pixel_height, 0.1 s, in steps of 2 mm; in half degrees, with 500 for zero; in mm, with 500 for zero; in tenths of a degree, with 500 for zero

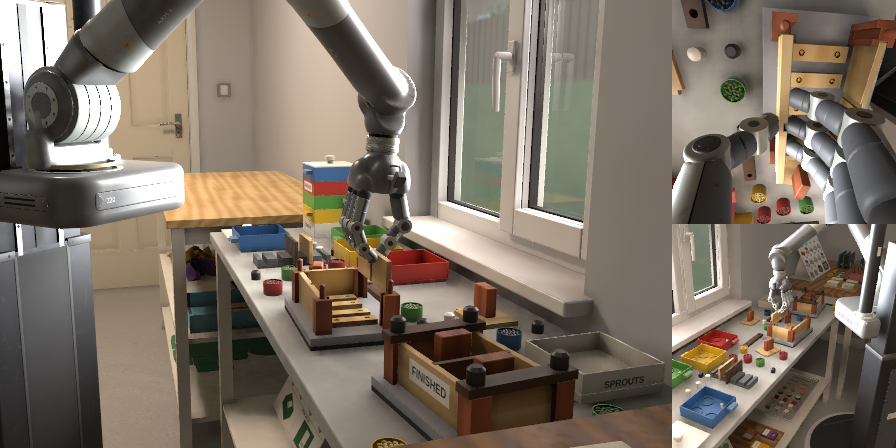R 71 272 1221, -7 100 -2, -96 -7 -25, 4, tips 0 -16 176, 30 12 179, 0 11 178, -30 12 178. Base. Camera 1176, 0 18 98, 100 0 0

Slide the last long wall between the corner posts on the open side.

R373254445500500500496t500515494i500491496m500493497r500492497 B500500500
